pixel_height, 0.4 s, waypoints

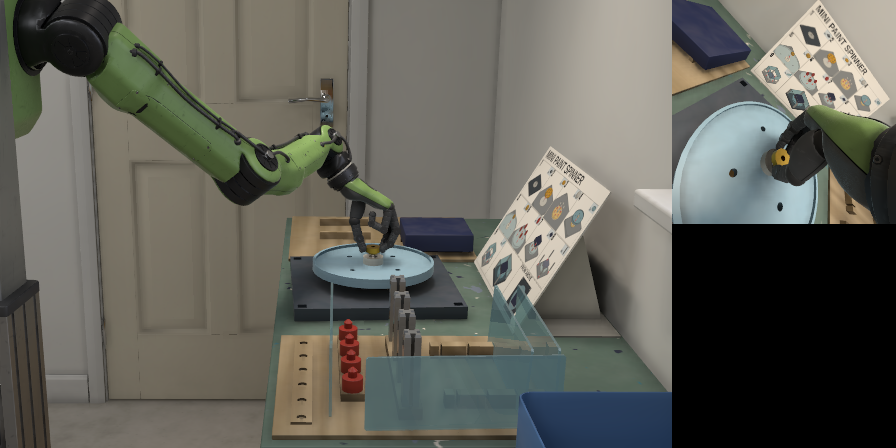R 80 529 1765, 2 99 -17, 100 0 10, 22, tips 15 27 124, 24 64 125, 6 64 125, -10 43 56. Base. Camera 627, 0 27 96, 100 -1 0

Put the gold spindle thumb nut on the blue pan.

R372245097500500500502t500499500i500501500m500502500r500500500 B500500501
